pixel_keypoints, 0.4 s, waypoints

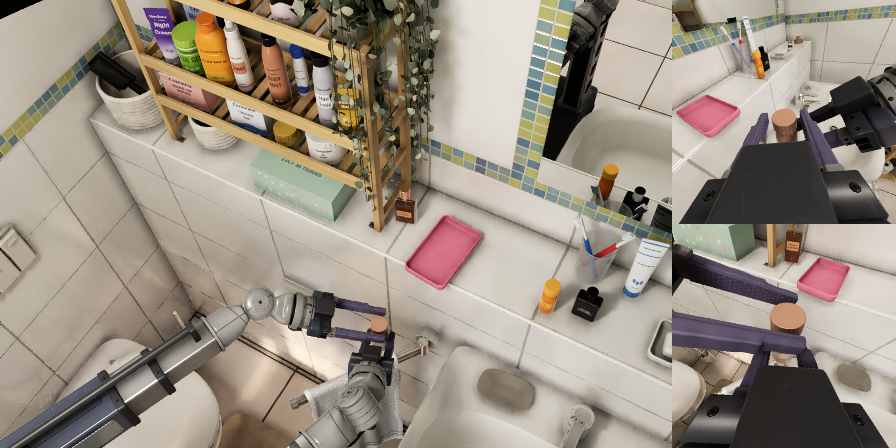R 89 226 1474, 20 -38 90, 98 11 -18, 33. L 83 196 1428, 97 19 16, -8 84 -53, 46. Camera 1393, -9 -55 -83

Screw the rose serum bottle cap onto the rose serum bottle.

R534716500533664499552667501 L482633500541662505542636494
